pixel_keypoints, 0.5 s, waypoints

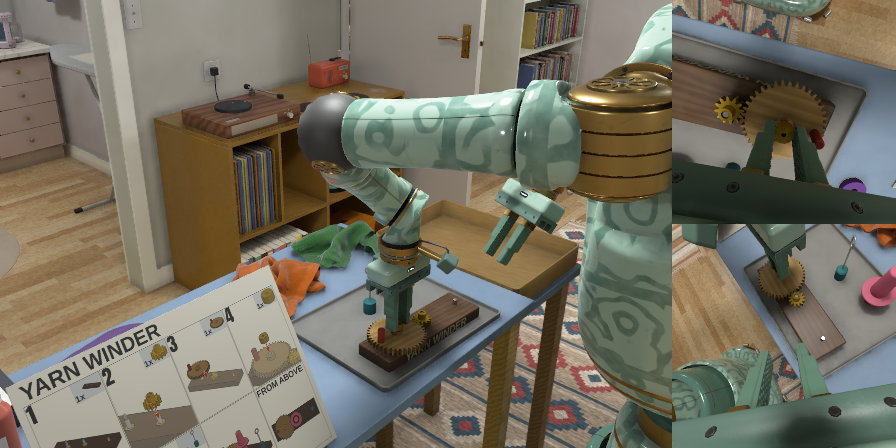R 278 49 1174, -52 84 14, -41 -39 83, 27. L 104 162 1157, 1 90 43, -70 31 -64, 21. Camera 712, -1 -90 -43

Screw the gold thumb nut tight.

R698453500 L562548501545641514576643488
